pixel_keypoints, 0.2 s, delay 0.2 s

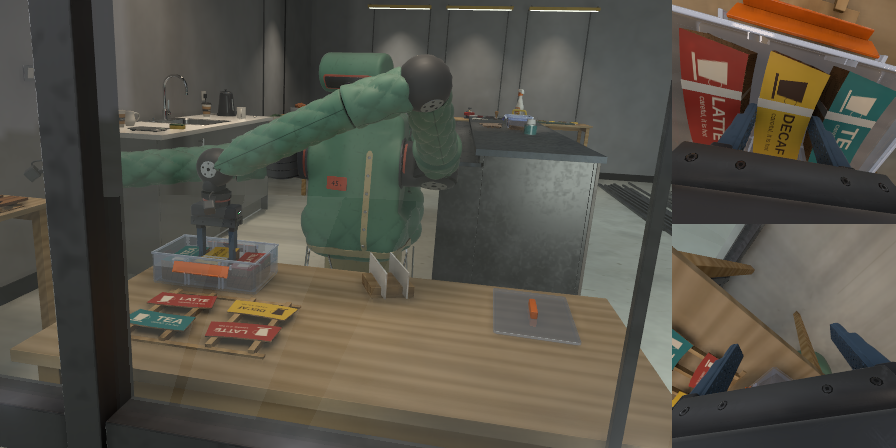R -552 16 1225, -4 97 25, -70 -20 68, 110. L -283 71 1345, -4 97 24, -98 -9 20, 64. Base. Camera 1271, 4 -97 -25

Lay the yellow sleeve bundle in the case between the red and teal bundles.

R242428500 L381474500362543502401550499 B500500500
